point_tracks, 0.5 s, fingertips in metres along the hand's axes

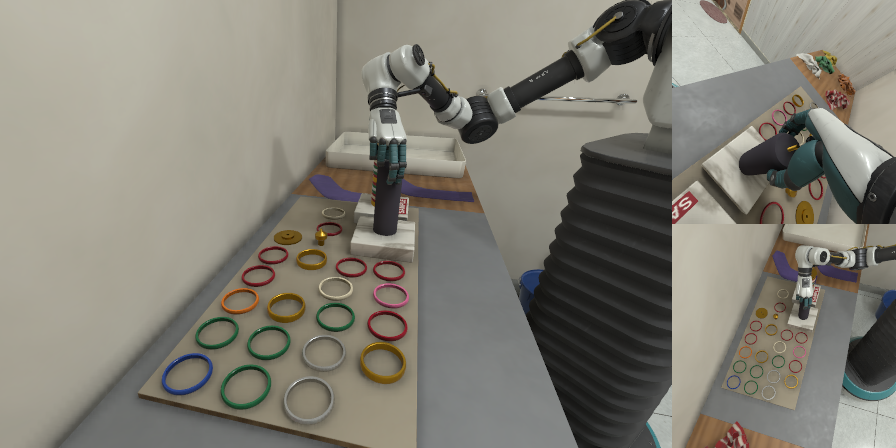R 122 -114 763, -2 89 46, 10 46 -88, 56, tips 15 10 124, 24 81 125, 6 81 125, -10 40 66, -22 39 59. Base. Camera 438, 2 -89 -45
0: (394.9, 117.1, 0.708)
1: (385.3, 166.9, 0.796)
2: (393.6, 178.0, 0.729)
3 thumb: (0.015, 0.010, 0.124)
4 index: (0.024, 0.081, 0.125)
5 middle: (0.006, 0.081, 0.125)
6 ring: (-0.010, 0.040, 0.066)
7 little: (-0.022, 0.039, 0.059)
base: (0.000, 0.000, 0.000)

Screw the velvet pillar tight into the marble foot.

0: (394.8, 116.9, 0.709)
1: (394.4, 168.8, 0.785)
2: (383.8, 175.3, 0.743)
3 thumb: (0.016, 0.024, 0.123)
4 index: (0.023, 0.076, 0.125)
5 middle: (0.006, 0.076, 0.125)
6 ring: (-0.010, 0.040, 0.061)
7 little: (-0.020, 0.039, 0.055)
